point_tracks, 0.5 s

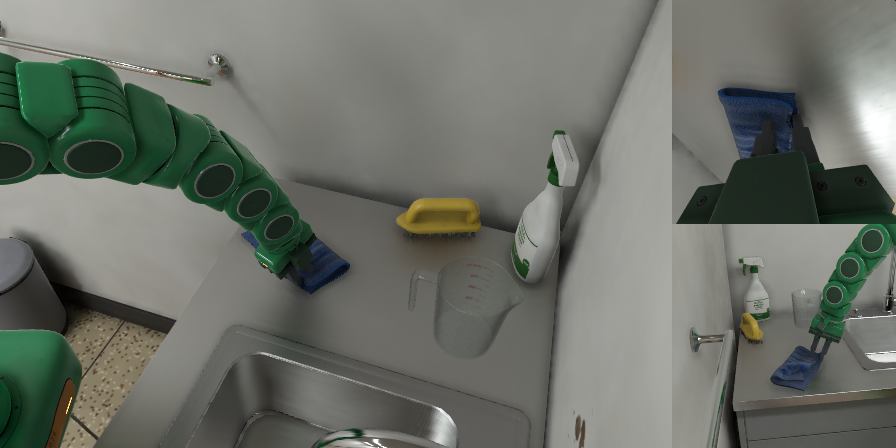R -66 87 1011, 19 52 83, -62 72 -31, 22. Camera 802, 0 -71 -71
0: (280.9, 238.1, 0.911)
1: (306.1, 262.1, 1.017)
2: (291.3, 279.5, 1.004)

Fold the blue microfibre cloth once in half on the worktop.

0: (276.1, 226.4, 0.892)
1: (302.4, 252.1, 0.998)
2: (287.2, 269.7, 0.985)
